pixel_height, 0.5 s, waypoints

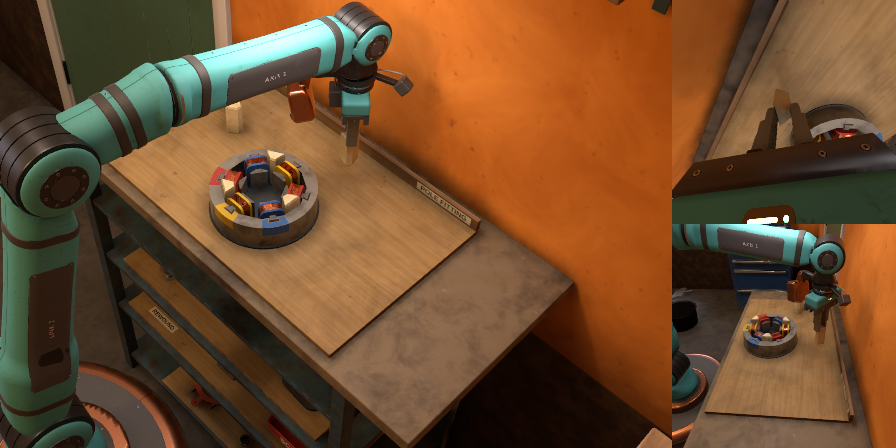R 79 1079 1151, 0 100 0, 3 0 -100, 20. Camera 1197, 4 76 65, 100 -5 0

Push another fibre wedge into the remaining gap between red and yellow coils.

R321131161500585500480
